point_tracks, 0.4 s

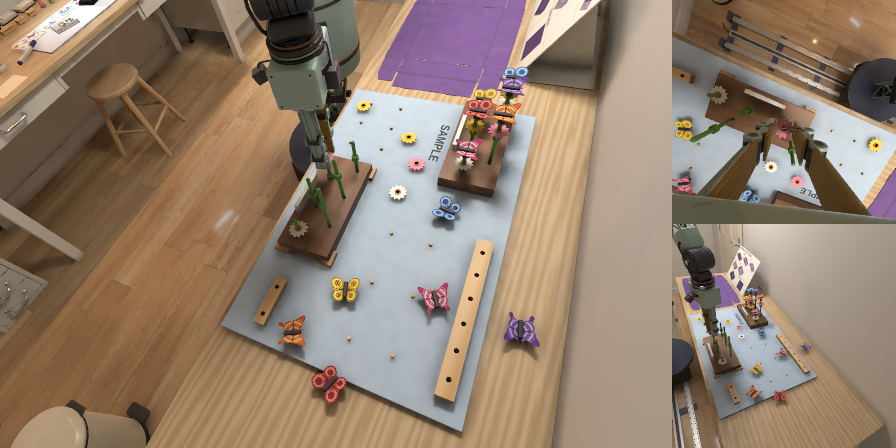R -26 -154 793, 15 53 83, 15 -85 51, 35. Base. Camera 1531, -15 -53 -83
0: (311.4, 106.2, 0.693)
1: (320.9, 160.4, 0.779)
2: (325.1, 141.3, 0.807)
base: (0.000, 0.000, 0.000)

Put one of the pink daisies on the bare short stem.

0: (312.6, 110.7, 0.702)
1: (321.9, 163.3, 0.789)
2: (325.8, 145.3, 0.815)
